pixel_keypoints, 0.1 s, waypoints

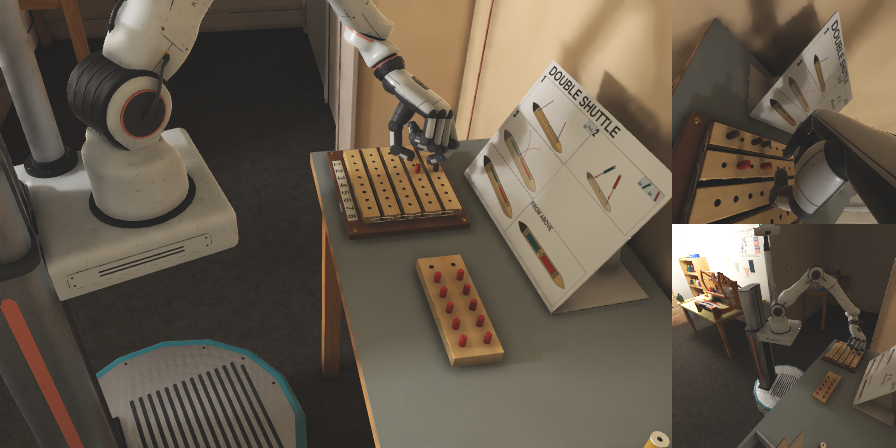R 175 -127 1318, -9 95 29, 93 18 -33, 10, tips 25 44 155, 25 89 157, 9 62 105, -14 57 94, -31 56 85. Camera 834, 2 -76 -66

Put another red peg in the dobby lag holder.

R588319465580405473591407474t500501500i501499499m500500500r500500500l501500499
